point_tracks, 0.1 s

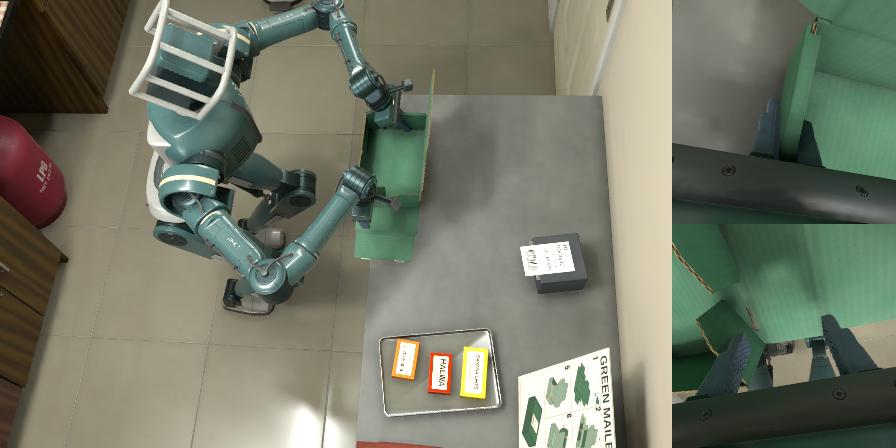R 81 -35 1931, 14 29 95, -16 95 -27, 70. L 193 -270 2070, 59 41 70, -12 89 -43, 9. Base. Camera 2591, -12 -44 -89
0: (361.8, 193.9, 1.817)
1: (369.4, 192.8, 1.943)
2: (364.3, 226.2, 1.919)
10: (381.9, 100.9, 1.986)
11: (405.3, 128.4, 2.064)
12: (406.2, 119.6, 2.076)
base: (0.000, 0.000, 0.000)

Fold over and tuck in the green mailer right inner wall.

0: (357.0, 212.6, 1.800)
1: (368.0, 206.5, 1.923)
2: (356.6, 239.8, 1.909)
10: (381.9, 101.8, 1.990)
11: (406.0, 128.4, 2.067)
12: (406.7, 120.7, 2.078)
